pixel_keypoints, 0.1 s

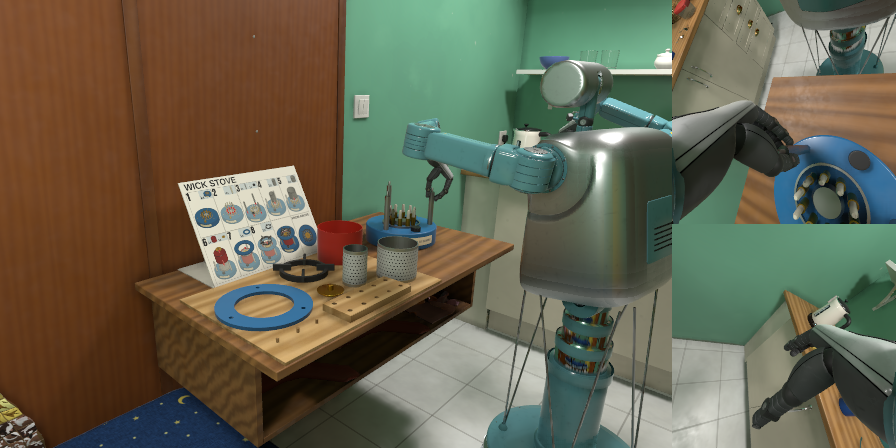R 884 -274 1853, -2 96 29, -13 -29 95, 96, tips 15 -12 123, 21 106 124, 4 106 125. L 328 -96 1627, -38 90 22, -91 -33 -24, 13, tips 16 -32 124, 21 -60 125, 3 -60 125. Base. Camera 538, 2 -96 -29

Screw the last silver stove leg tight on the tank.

R730346500 L611409487592454503597458496t499489497i500508497m501506497 B500500500
